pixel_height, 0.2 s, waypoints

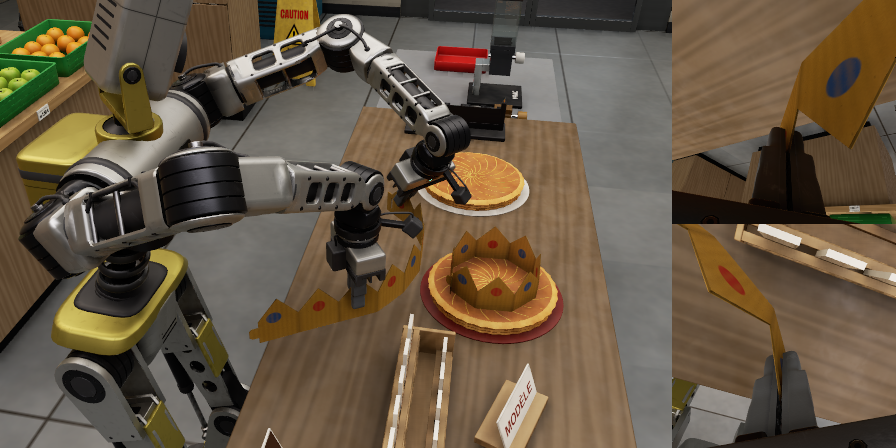R 28 715 831, 0 100 0, 35 0 -94, 1. L 122 706 1113, -29 86 43, -83 0 -55, 1. Base. Camera 892, 0 57 82, 100 1 0

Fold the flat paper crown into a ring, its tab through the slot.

R362300177500488500499 L403197186500512500499 B500500500
